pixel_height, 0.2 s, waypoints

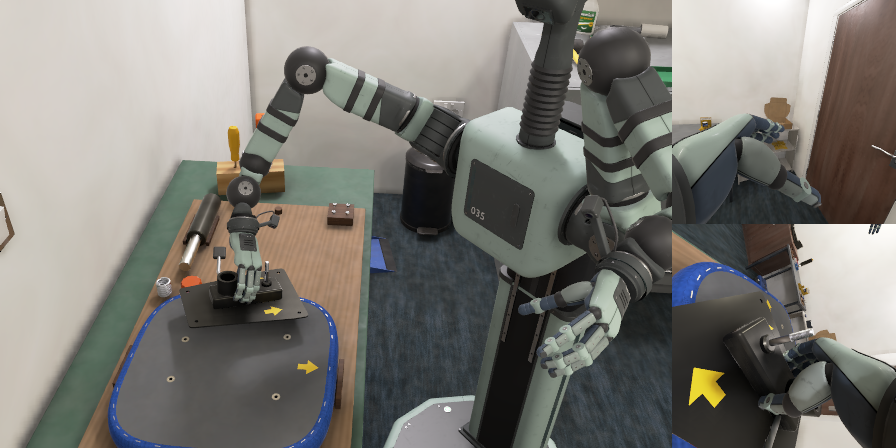R -175 861 978, -27 92 -28, 41 -16 -90, 46, tips 11 9 105, 18 68 105, 4 68 105, -10 68 102. L 241 523 532, -88 47 -7, 5 23 97, 81, tips 13 10 103, 18 -89 104, 3 -89 105, -11 -90 102. Base. Camera 992, 1 58 82, 100 -2 0

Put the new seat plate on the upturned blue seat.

R232299136499519501485t503544483i499473493m500488497r500495500 L536329469500500500500 B500500500
